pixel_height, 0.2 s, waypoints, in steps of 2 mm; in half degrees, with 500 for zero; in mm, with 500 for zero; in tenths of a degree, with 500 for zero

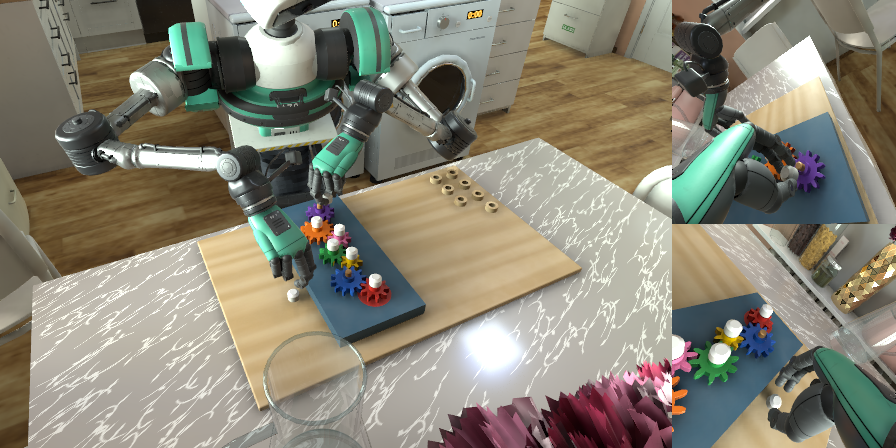R -80 611 584, 1 100 1, 69 0 -73, 28, tips 15 25 124, 23 68 125, 7 68 125, -10 40 66, -21 39 59. L -20 580 779, -2 100 -2, 73 3 68, 12, tips 15 -32 124, 25 -60 125, 6 -60 125, -10 -43 55, -22 -42 51. Base. Camera 1447, 0 65 76, 100 0 0

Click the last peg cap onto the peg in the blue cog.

R291280413500505501501t500500500m500501499r500500500l501500500 L319194433500503500488t503469486i496515494m500515493r500500500l500500500
